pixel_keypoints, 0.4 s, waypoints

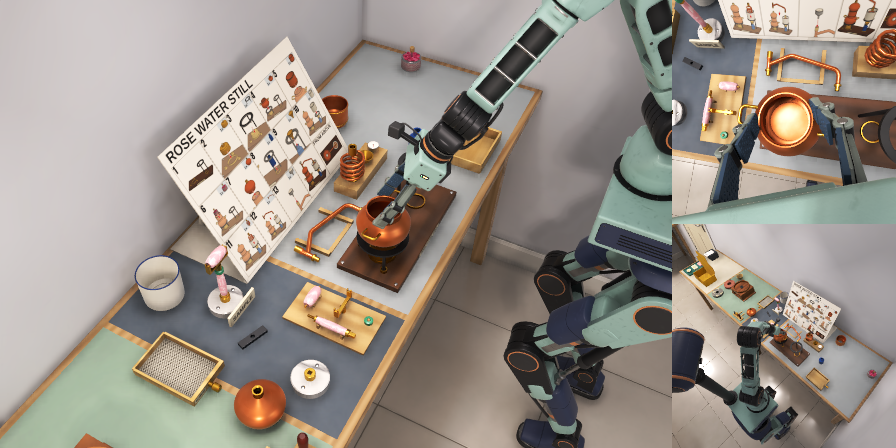R 100 -39 1389, -47 54 70, 14 -73 67, 75. Base. Camera 1167, -1 -68 -74

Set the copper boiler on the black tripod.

R579420504546495506549450501 B500500500
